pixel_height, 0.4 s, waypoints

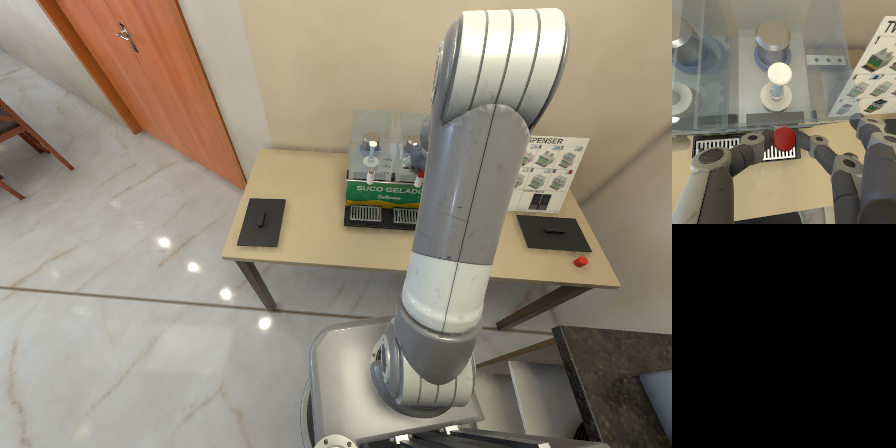R 294 655 671, 17 87 46, 98 -9 -19, 23, tips 0 -24 174, 30 94 176, 0 22 178, -30 96 176. Base. Camera 920, 0 82 57, 100 0 0

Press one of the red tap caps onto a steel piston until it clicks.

R426162294500500500485t500522491i500500500m500462481r500500500 B500500500
